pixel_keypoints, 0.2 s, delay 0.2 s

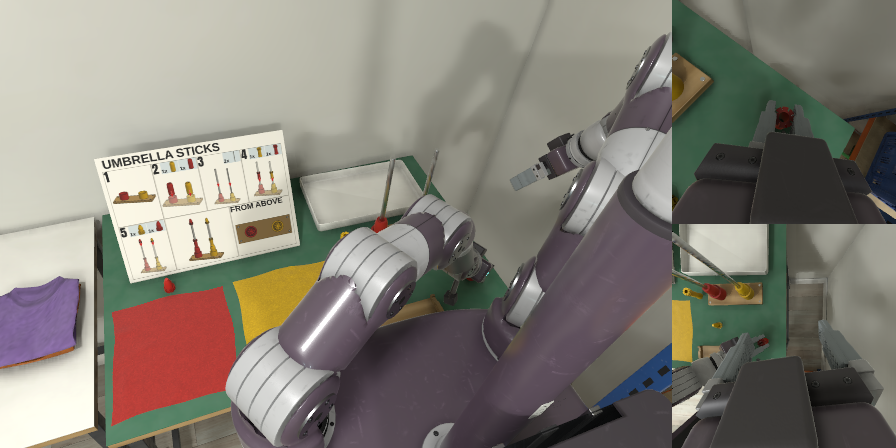R 432 -104 983, -29 26 92, 87 -33 36, 94. L 342 96 1105, 45 10 89, 73 53 -43, 24. Base. Camera 1680, 5 -68 -74

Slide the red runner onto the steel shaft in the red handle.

R739394499 L625522461639532469626521464 B500500500
